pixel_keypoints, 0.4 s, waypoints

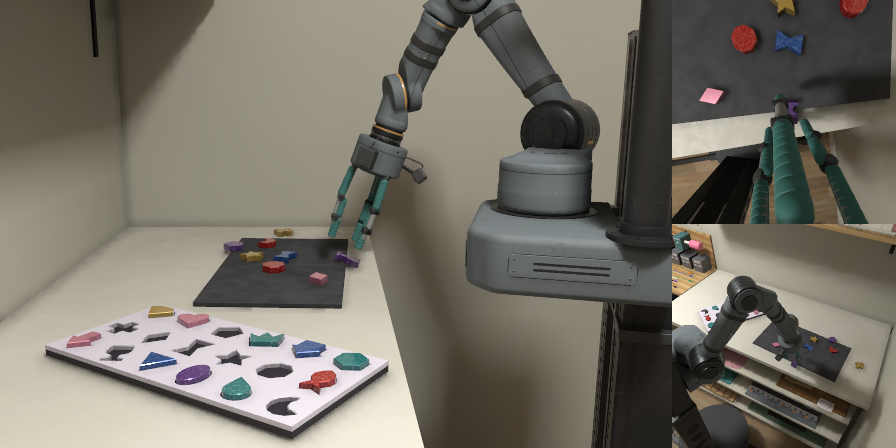R 28 23 1406, -33 92 19, -54 -35 77, 55. Base. Camera 1197, 0 -98 -20

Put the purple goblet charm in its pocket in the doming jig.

R533442508524535509503514508 B500500500
